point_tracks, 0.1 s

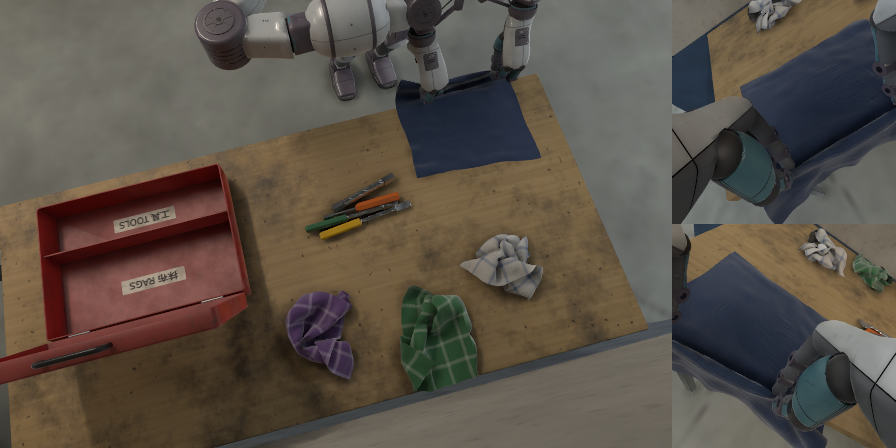R 245 -366 1335, 3 8 100, 26 96 -8, 0, tips 23 50 152, 31 69 155, 6 62 151. L 429 -418 1343, -6 11 99, -25 -97 9, 0, tips 22 -54 150, 30 -70 154, 6 -64 152. Base. Camera 2020, -4 -29 -96
0: (434.6, 68.2, 1.215)
1: (426.0, 82.0, 1.336)
2: (428.0, 89.0, 1.334)
3: (0.023, 0.050, 0.152)
4: (0.031, 0.069, 0.155)
5: (0.006, 0.062, 0.151)
10: (513.9, 46.6, 1.224)
11: (494.1, 63.4, 1.344)
12: (496.2, 70.4, 1.342)
13: (0.022, -0.054, 0.150)
14: (0.030, -0.070, 0.154)
15: (0.006, -0.064, 0.152)
base: (0.000, 0.000, 0.000)

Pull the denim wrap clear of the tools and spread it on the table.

0: (434.2, 69.2, 1.220)
1: (425.7, 83.0, 1.341)
2: (427.8, 90.0, 1.339)
3: (0.025, 0.077, 0.140)
4: (0.029, 0.048, 0.145)
5: (0.007, 0.059, 0.149)
10: (513.5, 47.5, 1.228)
11: (493.8, 64.4, 1.348)
12: (495.8, 71.4, 1.346)
13: (0.025, -0.076, 0.140)
14: (0.030, -0.051, 0.146)
15: (0.006, -0.059, 0.149)
